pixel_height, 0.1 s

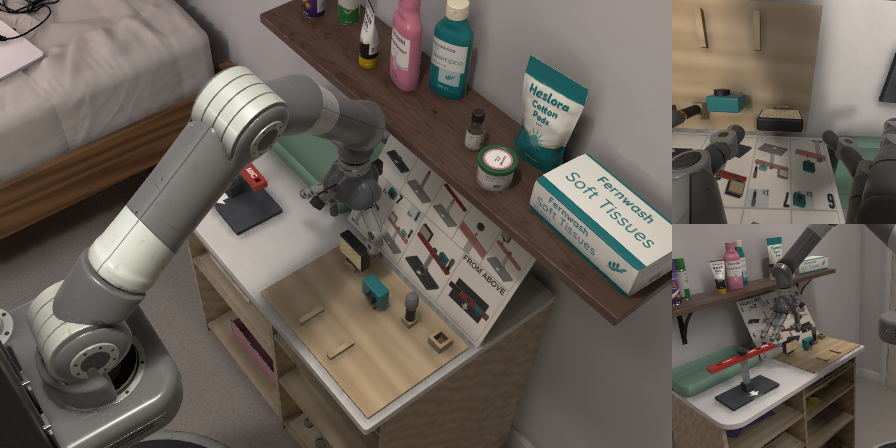R 31 1242 1057, 0 100 0, -60 0 80, 106, tips 0 -66 176, 30 125 157, 0 64 178, -30 124 157. Camera 1371, 0 76 65, 100 0 0

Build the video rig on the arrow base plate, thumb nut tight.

R354230119500500500501t500499499i500500500m500500500r500500500
